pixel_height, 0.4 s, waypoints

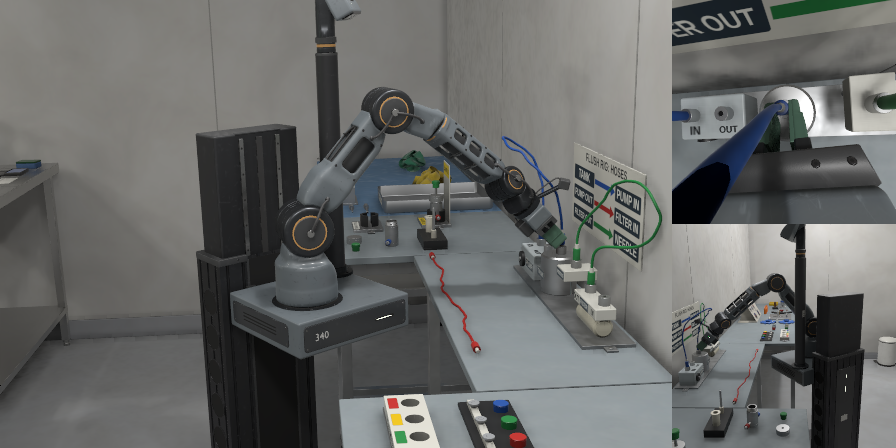R 503 527 1964, 67 74 8, 12 1 -99, 14. Base. Camera 665, -1 23 97, 100 4 0

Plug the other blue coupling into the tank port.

R554250108500501506486 B500500500
